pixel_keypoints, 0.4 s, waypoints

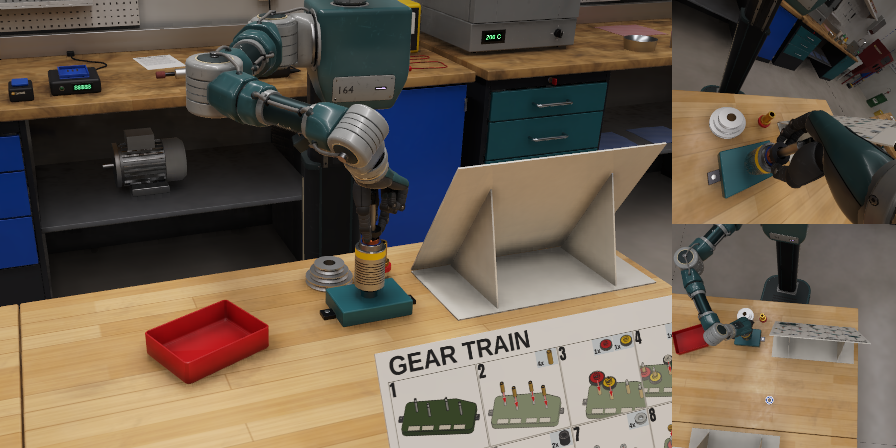R 60 7 1365, 0 91 41, 39 -37 84, 29, tips 14 24 124, 23 69 125, 6 68 125, -10 43 56, -22 42 51. Base. Camera 1583, 1 -91 -41

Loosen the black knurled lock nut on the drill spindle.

R537403501539509506530498496t501518496i499491498m500494498r500500500l500500500 B500500500
